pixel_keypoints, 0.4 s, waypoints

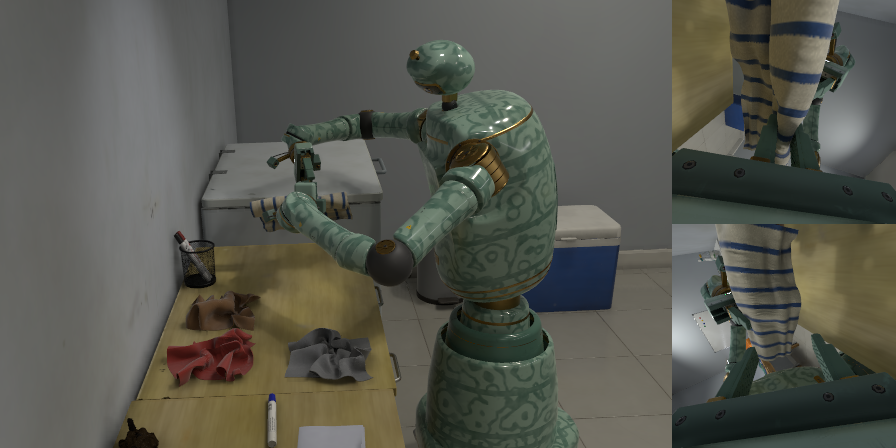R -70 -100 1955, 20 70 -68, -6 71 71, 67. L -57 -57 1825, 14 -15 98, -1 -99 -15, 16. Base. Camera 1482, -3 -94 -33

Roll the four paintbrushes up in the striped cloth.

R467404496467419490469462489 L477481498476450495477466497 B500500500
